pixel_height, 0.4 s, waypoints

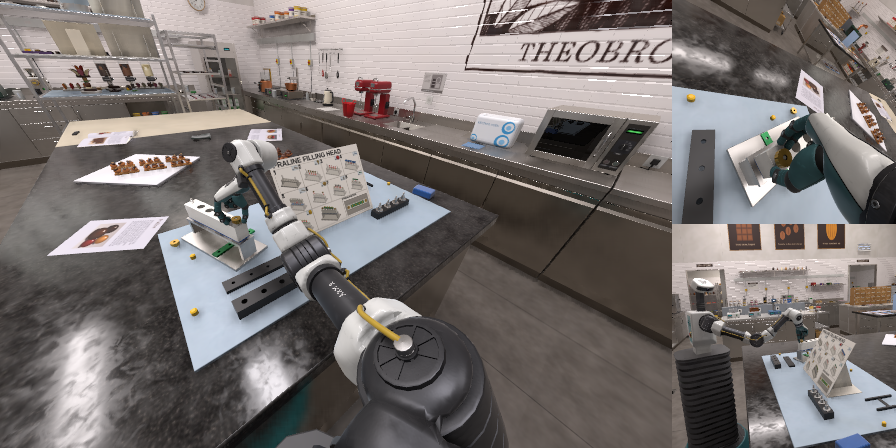R -296 398 565, 1 100 1, -100 1 -3, 34, tips 15 22 124, 24 71 125, 7 72 126, -9 41 66, -21 39 60. Base. Head -58 34. Camera 563, 2 58 81, 100 -3 0

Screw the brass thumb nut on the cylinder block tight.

R234218167499449501490t500505500i500495500m500494500r500500500l500500500 B500500500
